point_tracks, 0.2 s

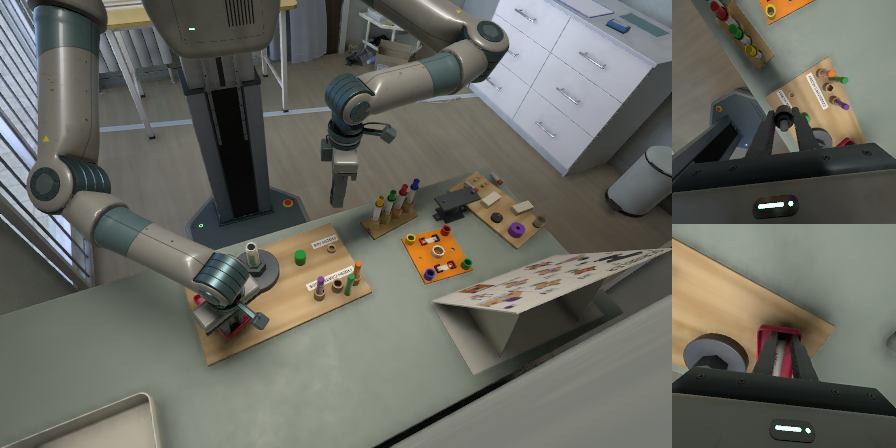R -237 227 829, -18 52 84, -69 54 -48, 24. L 3 -66 855, -8 60 80, 7 80 -60, 31. Base. Camera 847, 8 -60 -80
0: (227.2, 305.1, 0.729)
1: (238.8, 316.1, 0.840)
2: (222.9, 329.1, 0.819)
10: (341.1, 156.8, 0.759)
11: (337.0, 203.3, 0.839)
12: (335.5, 186.8, 0.870)
base: (0.000, 0.000, 0.000)

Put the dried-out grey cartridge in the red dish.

0: (227.2, 305.0, 0.729)
1: (239.9, 315.3, 0.841)
2: (221.8, 330.0, 0.817)
10: (341.2, 156.8, 0.759)
11: (336.7, 198.2, 0.849)
12: (336.1, 191.7, 0.861)
